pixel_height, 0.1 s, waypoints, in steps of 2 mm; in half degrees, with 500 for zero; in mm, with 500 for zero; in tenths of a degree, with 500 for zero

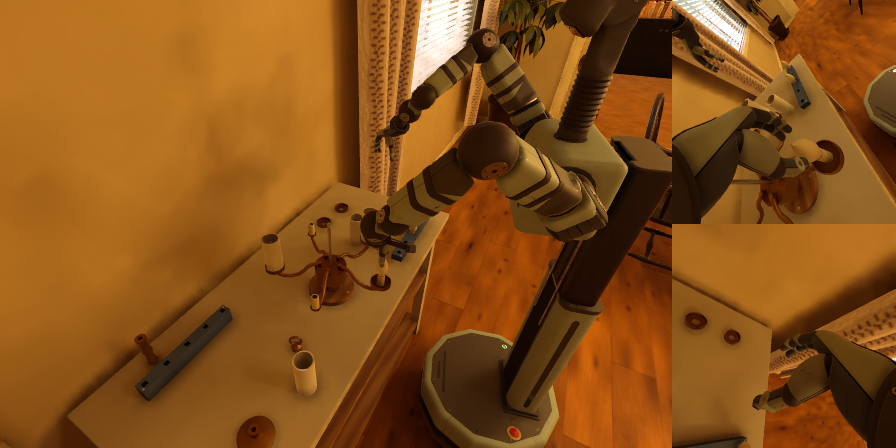R 160 548 1145, 0 100 0, -49 0 87, 70, tips 13 -2 104, 20 80 105, 6 80 105, -8 34 55. L 113 645 712, 0 100 1, -24 1 -97, 40, tips 15 -14 104, 21 -66 106, 4 -65 106, -8 -35 49. Base. Camera 1642, -1 60 80, 100 2 0

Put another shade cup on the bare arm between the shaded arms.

R384152547500500500499t500500500i500499500m500501500r500500500 L382249511500502500502t499501501i499500500m501499500r500500503 B500500500
